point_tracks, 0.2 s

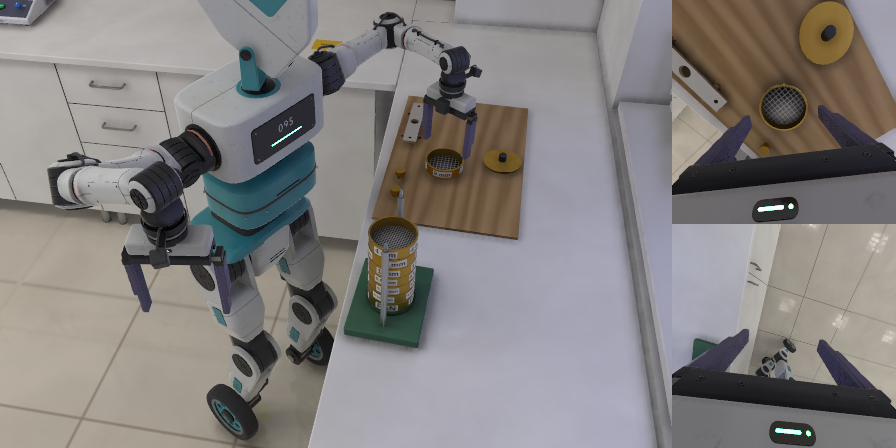R -256 136 1205, 3 73 68, -100 -2 6, 128. L 304 -221 1944, 3 73 68, 71 46 -53, 124. Base. Camera 1265, -3 -73 -68
0: (172.4, 253.0, 1.124)
1: (228.2, 303.5, 1.201)
2: (142.8, 301.6, 1.209)
10: (449.1, 106.1, 1.862)
11: (466.7, 153.7, 1.906)
12: (425.0, 132.6, 1.981)
base: (0.000, 0.000, 0.000)

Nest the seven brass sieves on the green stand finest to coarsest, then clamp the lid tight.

0: (172.2, 253.1, 1.124)
1: (228.0, 303.6, 1.201)
2: (142.7, 301.7, 1.209)
10: (448.8, 108.7, 1.867)
11: (466.4, 156.0, 1.911)
12: (424.8, 134.9, 1.987)
